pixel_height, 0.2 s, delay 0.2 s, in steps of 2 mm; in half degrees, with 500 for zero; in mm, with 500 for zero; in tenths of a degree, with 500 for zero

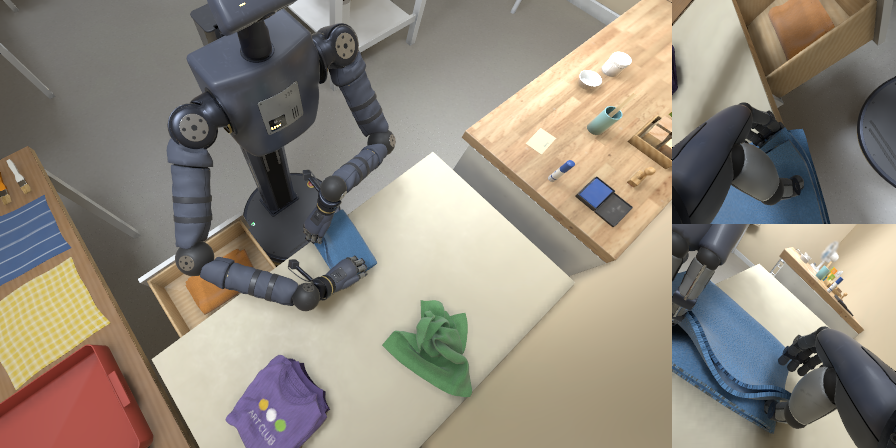R 61 1002 257, 29 94 19, 73 -34 59, 47, tips 15 16 125, 21 78 125, 4 77 125, -12 78 121, -27 80 109. L -38 1002 408, 18 97 18, 68 -26 69, 46, tips 15 -16 124, 21 -77 125, 4 -78 125, -12 -78 121, -28 -80 109. Base. Camera 1839, 2 92 38, 100 -2 0

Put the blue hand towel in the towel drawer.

R347270418500500500499t500500500i500500500m500501500r500500500l500500500 L318226419500500500499t500500500i500500500m500501500r500501500l500500500 B500500500
